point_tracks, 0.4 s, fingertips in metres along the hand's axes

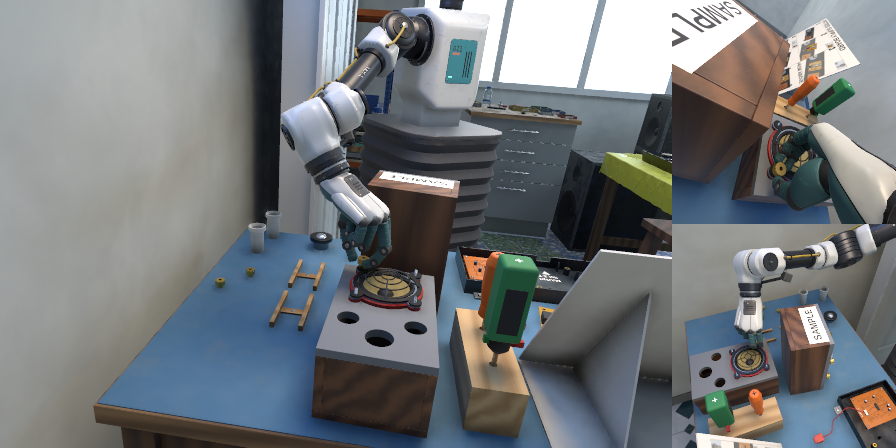R 41 53 743, -7 93 37, 87 24 -43, 15, tips 14 34 123, 24 65 125, 6 62 124, -10 42 56, -22 42 51. Base. Camera 456, 7 -93 -36
0: (367.2, 184.8, 0.699)
1: (350.5, 252.7, 0.750)
2: (369.6, 258.4, 0.736)
3 thumb: (0.014, 0.034, 0.123)
4 index: (0.024, 0.065, 0.125)
5 middle: (0.006, 0.062, 0.124)
6 ring: (-0.010, 0.042, 0.056)
7 little: (-0.022, 0.042, 0.051)
base: (0.000, 0.000, 0.000)

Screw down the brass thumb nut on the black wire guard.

0: (367.9, 185.3, 0.698)
1: (349.9, 254.5, 0.744)
2: (371.6, 257.5, 0.740)
3 thumb: (0.014, 0.033, 0.123)
6 ring: (-0.010, 0.042, 0.057)
7 little: (-0.022, 0.041, 0.052)
